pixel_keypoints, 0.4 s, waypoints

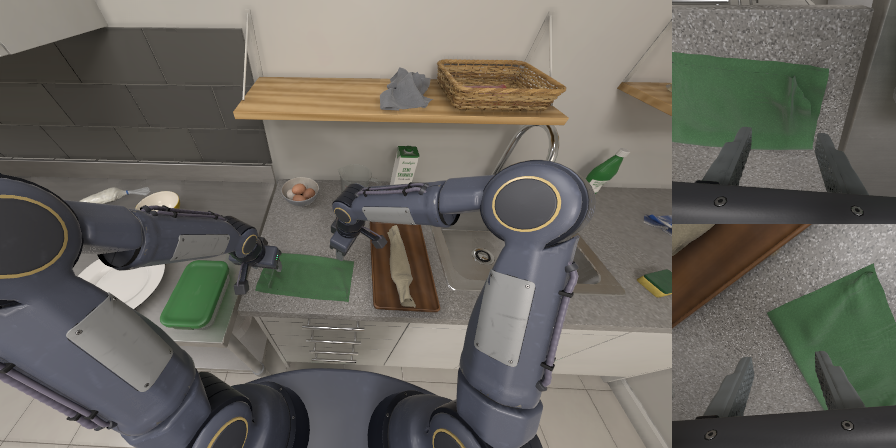R 29 71 718, -3 51 86, -52 73 -45, 55. L -194 119 689, 4 42 91, -99 -10 8, 58. Base. Head 3 48. Camera 694, 0 -67 -74

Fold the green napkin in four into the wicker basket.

R507496517509513517502548503 L417543496418561497447565496 B500500500
